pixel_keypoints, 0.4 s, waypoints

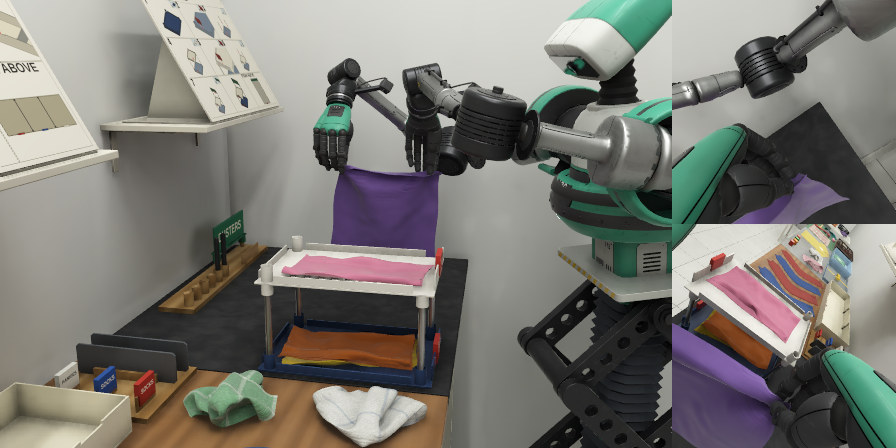R 10 -127 1485, 1 97 26, -23 26 -94, 0, tips 20 49 119, 21 62 126, 5 42 123, -12 47 122, -28 49 109. L 203 -116 1441, 2 97 24, -18 24 -95, 0, tips 14 -51 123, 21 -63 125, 4 -61 125, -13 -58 121, -28 -60 109. Base. Camera 556, 0 -97 -25

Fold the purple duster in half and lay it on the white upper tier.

R499298477501382477499383477t496504499i499489496m500500500r500500500l500500500 L592300476591388476591386477t503483493i499508498m500504499r500499500l500500500 B500501500
